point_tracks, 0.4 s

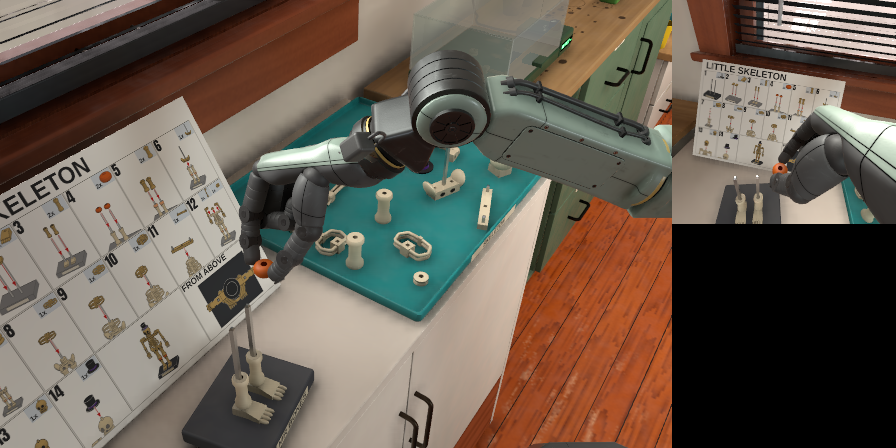R -75 38 738, -33 90 29, -73 -44 52, 8, tips 20 38 149, 21 76 150, 8 54 76, -14 52 68. Camera 694, 0 -78 -63
0: (301.6, 155.8, 0.703)
1: (275.0, 263.6, 0.731)
2: (257.9, 251.7, 0.745)
3: (0.020, 0.038, 0.149)
4: (0.021, 0.076, 0.150)
5: (0.008, 0.054, 0.076)
6: (-0.014, 0.052, 0.068)

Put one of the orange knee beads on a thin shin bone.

0: (300.3, 164.7, 0.701)
1: (272.7, 271.7, 0.729)
2: (259.8, 263.3, 0.740)
3: (0.020, 0.042, 0.148)
4: (0.021, 0.072, 0.149)
5: (0.008, 0.053, 0.078)
6: (-0.014, 0.051, 0.070)
